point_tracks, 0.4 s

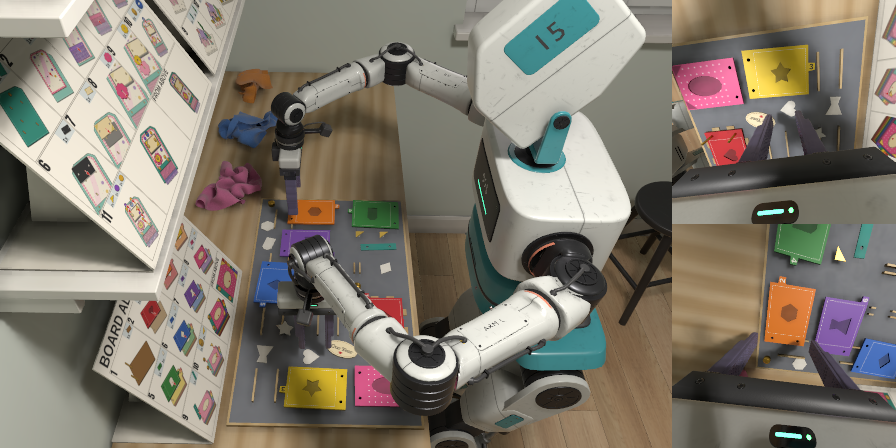R -106 -71 1470, 0 72 69, -2 69 -72, 96. L -42 237 1172, 0 71 71, -100 1 -1, 42. Base. Camera 1863, 1 -70 -71
0: (290.7, 157.5, 1.387)
1: (294.9, 180.7, 1.512)
2: (291.9, 210.6, 1.428)
10: (312.6, 303.9, 1.087)
11: (299.0, 339.9, 1.172)
12: (329.3, 339.5, 1.172)
base: (0.000, 0.000, 0.000)

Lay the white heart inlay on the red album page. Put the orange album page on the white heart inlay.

0: (290.7, 157.7, 1.387)
1: (295.0, 180.9, 1.512)
2: (291.9, 210.8, 1.428)
10: (308.8, 305.7, 1.087)
11: (295.0, 341.5, 1.172)
12: (325.3, 341.3, 1.173)
